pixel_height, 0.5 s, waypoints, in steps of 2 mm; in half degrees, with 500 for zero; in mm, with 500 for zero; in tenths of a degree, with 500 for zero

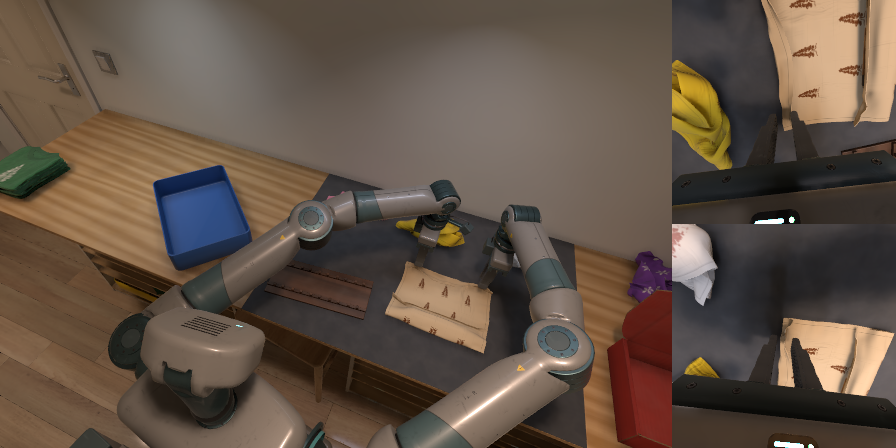R 462 872 582, 0 100 0, -39 0 -92, 24. L 287 873 656, -1 100 0, -40 0 -92, 23. Base. Camera 1820, 3 74 67, 100 -3 0

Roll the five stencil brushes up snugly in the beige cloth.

R483285480500500500505 L417264480500500499505 B500500500
